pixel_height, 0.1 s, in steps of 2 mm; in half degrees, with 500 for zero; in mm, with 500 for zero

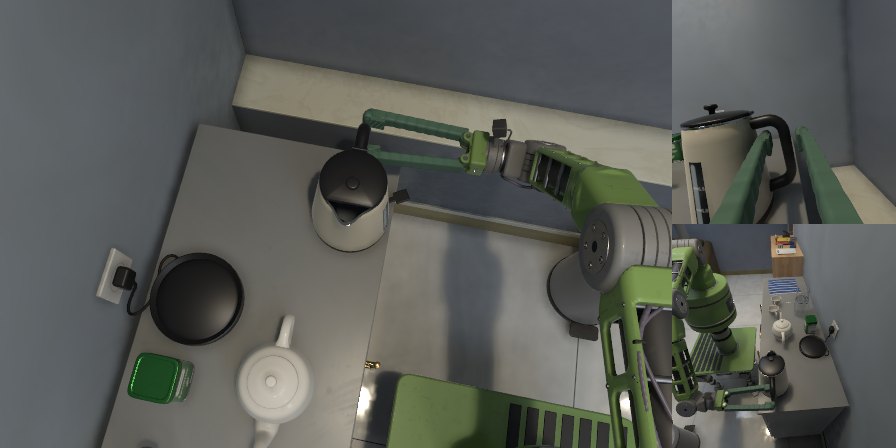R 70 940 459, -98 3 19, 19 0 98, 48. Camera 1900, 1 96 29, 100 -1 0

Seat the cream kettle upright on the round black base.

R363133480500500500460
